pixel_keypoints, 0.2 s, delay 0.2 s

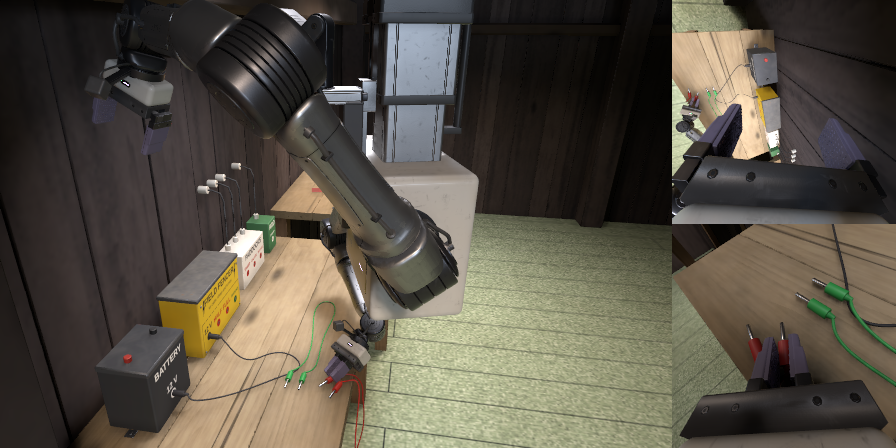R -8 411 1260, -66 67 -35, -66 -29 69, 15. L -346 -156 764, -41 79 47, -84 -52 15, 94. Base. Camera 887, 0 -92 -39

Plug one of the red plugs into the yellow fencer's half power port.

R524672500499724504494719496 L308257500
